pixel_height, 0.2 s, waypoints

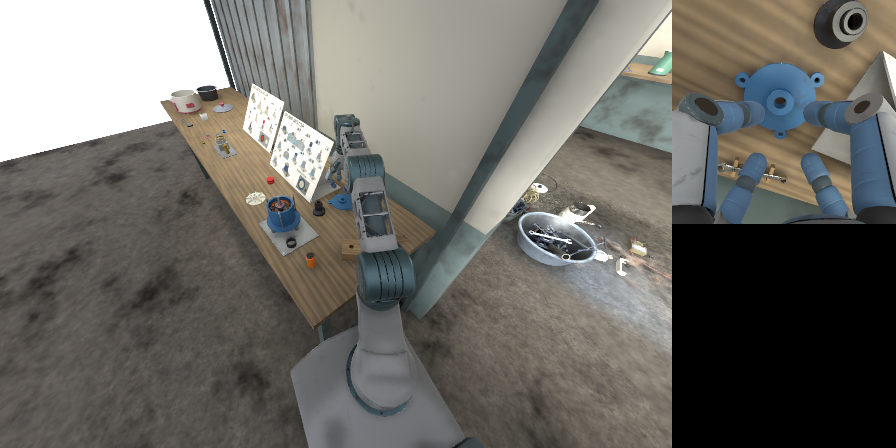R 29 610 800, -1 100 5, -34 -5 94, 56, tips 0 -38 158, 38 0 158, 0 38 158, -38 0 158. Base. Camera 733, 0 74 67, 100 0 0

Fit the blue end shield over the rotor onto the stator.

R342188089498500500501t500500500i500500500m500500500r500500500 B500500500
